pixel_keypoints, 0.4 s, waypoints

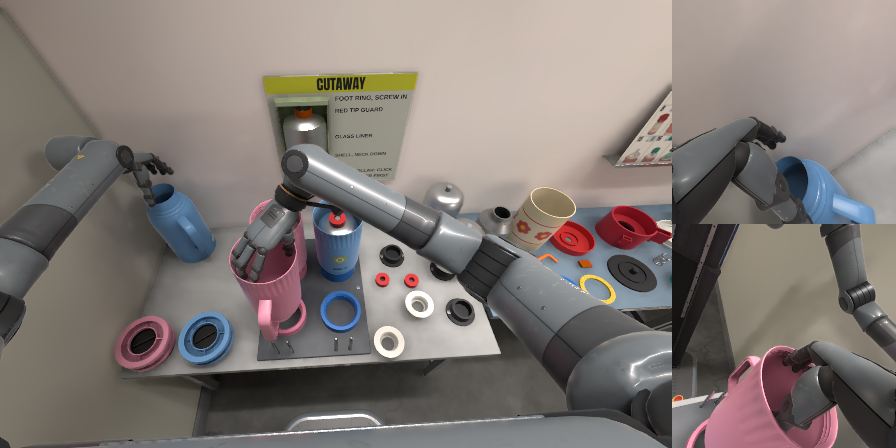R -135 79 604, -15 67 73, -68 47 -57, 88, tips 18 2 126, 29 106 124, 6 109 125, -18 106 121. L -482 -105 778, 6 59 80, 4 80 -59, 96, tips 17 13 122, 29 -105 124, 6 -107 124, -18 -107 121. Base. Camera 869, 0 -61 -79

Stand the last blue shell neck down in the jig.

R432507520456538520414585520t505454478i503522487m500507497r497530484 L296388517314464512327419513t500501500i500500500m500500500r500500500 B500500500
